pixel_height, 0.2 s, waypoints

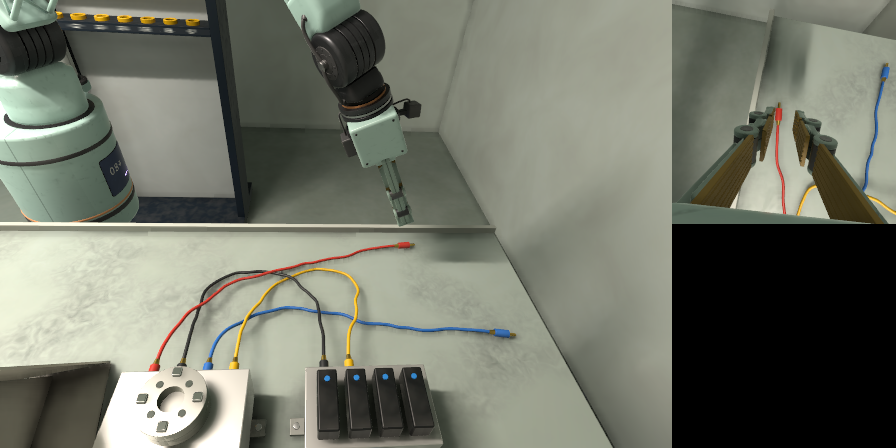R 166 476 599, 41 91 2, 9 -2 -100, 30. Camera 599, 4 66 75, 100 -6 0

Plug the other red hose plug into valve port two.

R402206120502492499500
